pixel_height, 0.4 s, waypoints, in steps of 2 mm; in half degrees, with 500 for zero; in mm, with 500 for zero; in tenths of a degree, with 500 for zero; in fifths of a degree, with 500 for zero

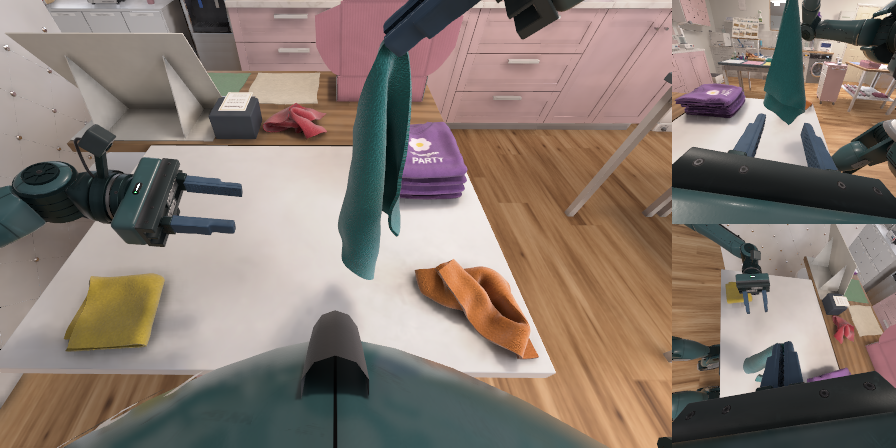R 55 78 280, -64 69 33, 0 -43 90, 3. L -145 286 281, 99 17 4, 1 17 -99, 50. Base. Head 0 49. Camera 1288, 0 75 66, 100 0 0

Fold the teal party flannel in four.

R401030605500500500503 B499501500
